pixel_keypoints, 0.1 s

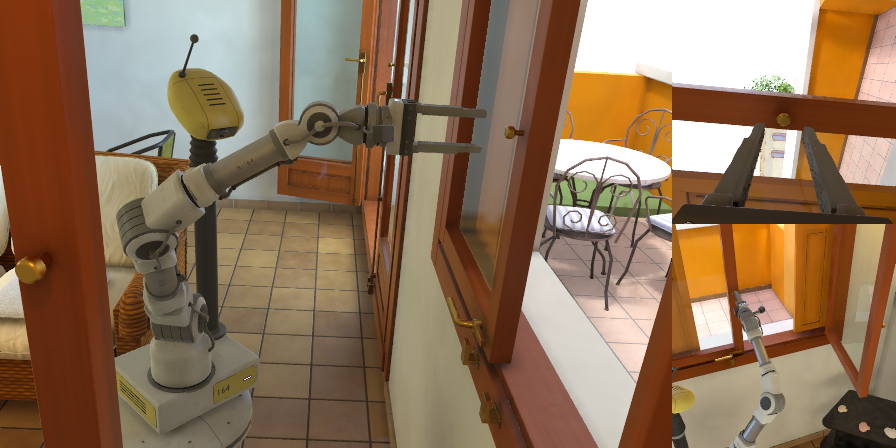R 218 -145 967, 100 5 2, -5 92 38, 44. Camera 1719, 5 -92 -38

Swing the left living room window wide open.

R577355500
